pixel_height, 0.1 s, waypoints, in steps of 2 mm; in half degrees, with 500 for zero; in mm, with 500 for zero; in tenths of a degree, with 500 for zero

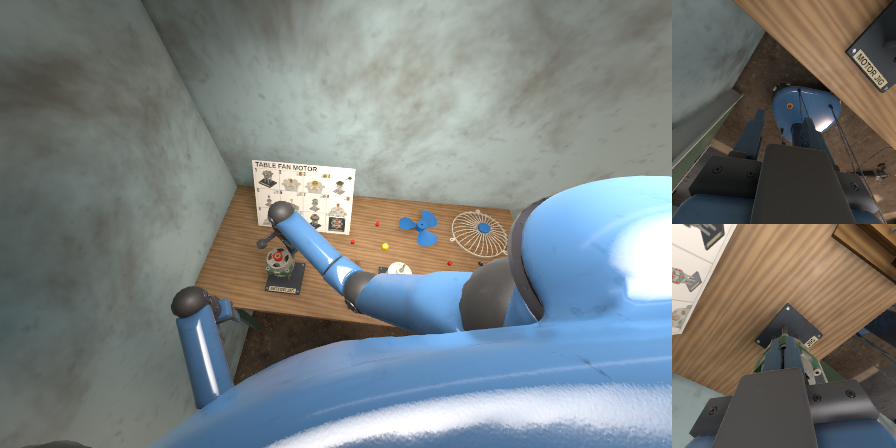R -158 798 399, 0 100 -1, 71 0 -71, 8. L -342 808 153, 0 100 0, 93 0 37, 52. Base. Camera 1757, 0 84 54, 100 0 0

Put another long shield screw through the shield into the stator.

R292248480500500500508 L226320475500501500500 B501500500
